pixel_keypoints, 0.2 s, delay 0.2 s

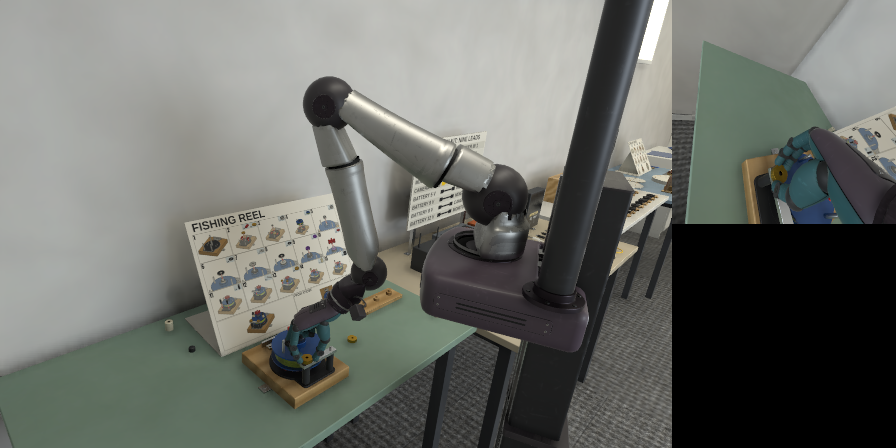R -64 291 991, -10 93 34, -99 -8 -7, 19, tips 14 29 124, 24 62 125, 7 63 125, -10 40 59, -21 39 54. Base. Camera 732, 6 -93 -35

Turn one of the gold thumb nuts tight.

R476625498476697497466692505t504509498i499496499m500494498r499502497l500501498 B500500500
